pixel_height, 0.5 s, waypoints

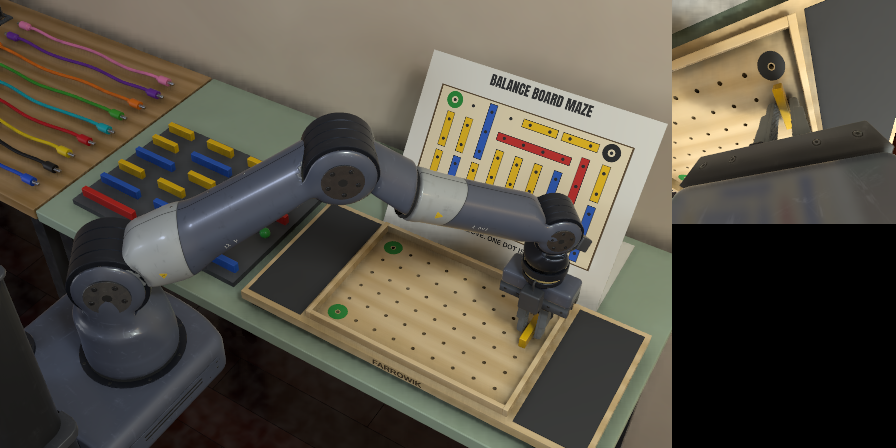R 290 1072 904, -1 100 -1, 83 1 -56, 19. Base. Camera 1130, -1 68 73, 100 2 0

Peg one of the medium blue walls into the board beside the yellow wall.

R528315080501502499500 B500500500
